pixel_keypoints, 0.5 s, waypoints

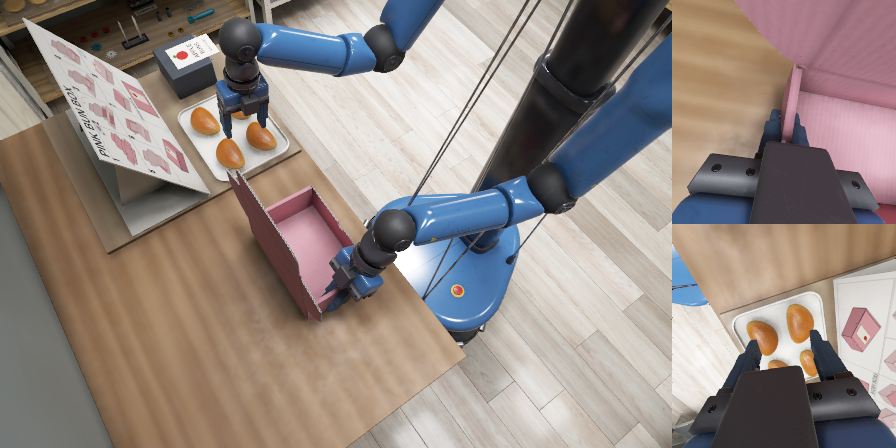R -200 -216 1035, -13 50 86, -87 36 -34, 69. L -10 157 962, -51 65 56, -55 -75 37, 14. Base. Camera 1866, 2 -45 -89

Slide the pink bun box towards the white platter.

R407290499427343499389360499 L527560499491605498499621501 B535466504
